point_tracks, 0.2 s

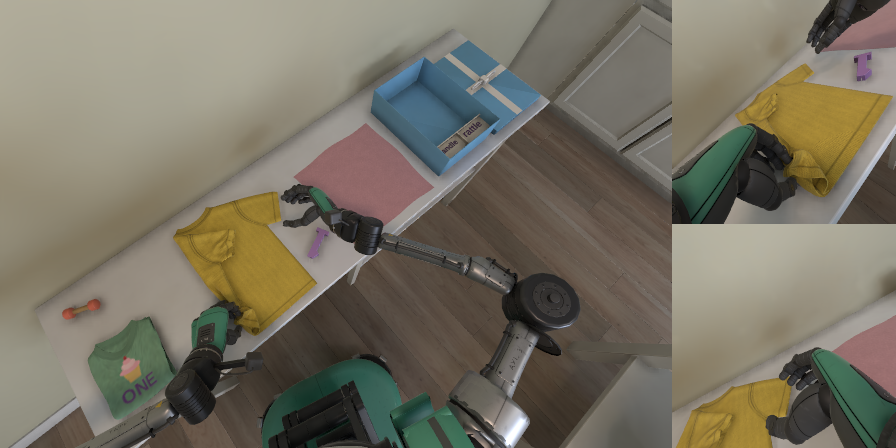R -118 -34 736, -87 23 43, -8 -94 33, 50, tips 15 14 124, 21 79 125, 4 79 125, -12 79 122, -28 81 109. L -229 225 695, 9 26 96, 31 91 -28, 18, tips 15 -31 124, 21 -65 125, 4 -65 125, -12 -62 122, -27 -64 109. Base. Camera 759, 1 -34 -94
0: (329.3, 196.0, 0.684)
1: (287.0, 222.5, 0.724)
2: (286.3, 196.0, 0.748)
3: (0.015, 0.014, 0.124)
4: (0.021, 0.079, 0.125)
5: (0.004, 0.079, 0.125)
6: (-0.012, 0.079, 0.122)
7: (-0.028, 0.081, 0.109)
10: (209.7, 323.9, 0.580)
11: (237.2, 329.5, 0.690)
12: (233.6, 312.8, 0.701)
13: (0.015, -0.031, 0.124)
14: (0.021, -0.065, 0.125)
15: (0.004, -0.065, 0.125)
16: (-0.012, -0.062, 0.122)
17: (-0.027, -0.064, 0.109)
base: (0.000, 0.000, 0.000)

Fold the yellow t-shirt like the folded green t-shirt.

0: (329.3, 196.0, 0.684)
1: (287.0, 222.5, 0.725)
2: (286.3, 196.0, 0.748)
3: (0.015, 0.015, 0.124)
4: (0.021, 0.078, 0.125)
10: (210.2, 323.9, 0.581)
11: (237.6, 329.1, 0.691)
12: (234.1, 313.2, 0.701)
13: (0.015, -0.034, 0.124)
14: (0.021, -0.063, 0.125)
15: (0.004, -0.063, 0.125)
16: (-0.012, -0.059, 0.122)
17: (-0.027, -0.061, 0.109)
